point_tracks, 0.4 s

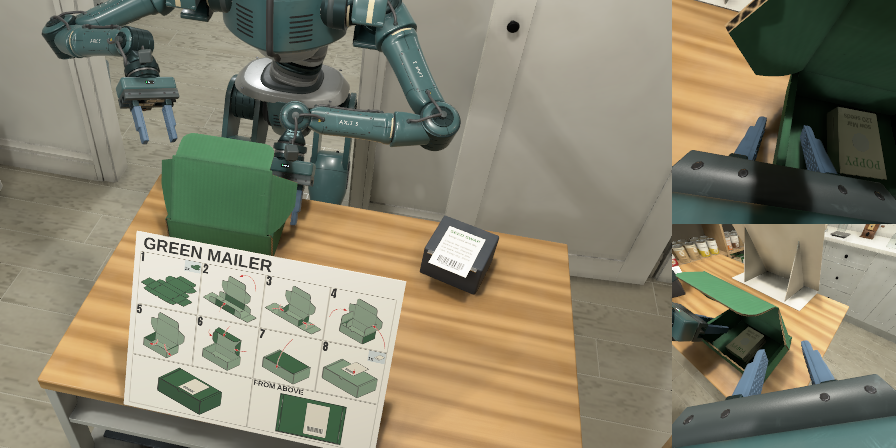R -354 -175 1343, 28 94 -19, -82 13 -56, 48. L -116 -14 1395, -15 99 5, -98 -15 11, 48. Base. Camera 1895, 5 -71 -70
0: (143.9, 81.0, 1.365)
1: (173.8, 134.2, 1.362)
2: (141.0, 136.2, 1.324)
10: (287.6, 158.9, 1.389)
11: (263.2, 213.9, 1.398)
12: (295.1, 218.9, 1.391)
base: (0.000, 0.000, 0.000)

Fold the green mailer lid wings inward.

10: (299.2, 135.8, 1.376)
11: (271.0, 189.5, 1.388)
12: (302.0, 196.6, 1.373)
